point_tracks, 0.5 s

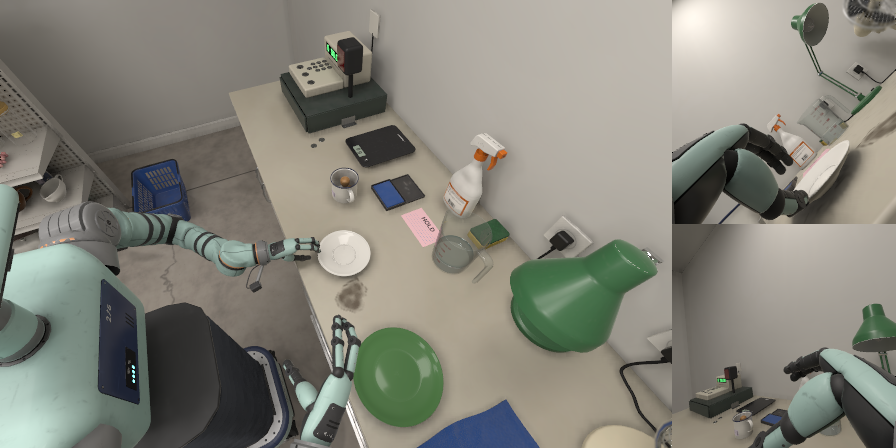R -31 172 427, -33 -48 81, 76 -65 -8, 81, tips 13 -10 103, 18 89 104, 3 90 105. L -65 79 812, 75 22 63, -62 58 54, 30, tips 13 -18 104, 18 -61 105, 4 -60 105. Camera 757, -2 -58 -82
0: (342.4, 432.1, 0.330)
1: (286.7, 365.4, 0.431)
2: (339.7, 321.7, 0.423)
3: (0.013, -0.010, 0.103)
4: (0.018, 0.089, 0.104)
5: (0.003, 0.090, 0.105)
10: (272.2, 244.7, 0.736)
11: (305.9, 257.0, 0.825)
12: (316.5, 247.4, 0.798)
13: (0.013, -0.018, 0.104)
14: (0.018, -0.061, 0.105)
15: (0.004, -0.060, 0.105)

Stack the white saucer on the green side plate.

0: (342.2, 432.2, 0.329)
1: (286.6, 365.5, 0.431)
2: (339.6, 321.8, 0.423)
10: (278.3, 247.0, 0.752)
11: (310.8, 259.0, 0.841)
12: (321.3, 249.7, 0.814)
